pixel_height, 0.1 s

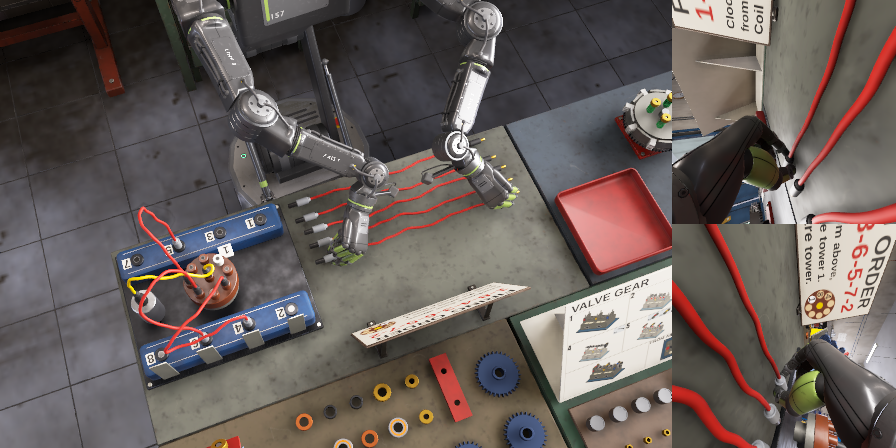R -5 1447 541, -67 70 -25, 33 -2 -94, 4, tips 15 35 123, 15 62 124, 7 44 64, -10 41 57, -22 41 52. L 417 1445 697, 66 71 25, -35 0 94, 5, tips 15 -32 125, 15 -59 127, 6 -44 75, -10 -40 66, -21 -39 60. Base. Camera 1458, 0 92 40, 100 0 0

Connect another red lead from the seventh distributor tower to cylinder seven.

R332254010501500500496t501505499i501493498m500500499r499501499l500500499 L504195011501500500495t501492497i502508496m500500498r500500498l500500498 B500500500
